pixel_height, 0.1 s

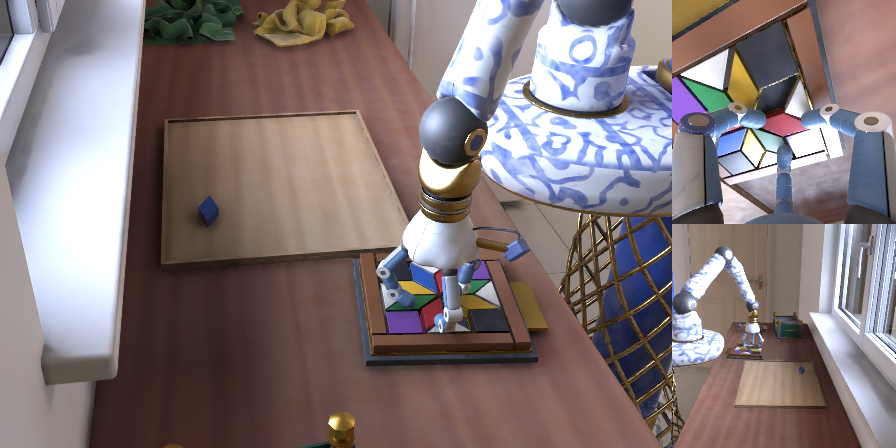R 139 634 788, 0 100 0, -76 0 -65, 45, tips 0 -30 133, 26 14 132, -28 16 133. Base. Camera 667, 1 54 84, 100 -3 0

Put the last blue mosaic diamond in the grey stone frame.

R415294044500497500501t500500500i500500500m501500500 B500500500
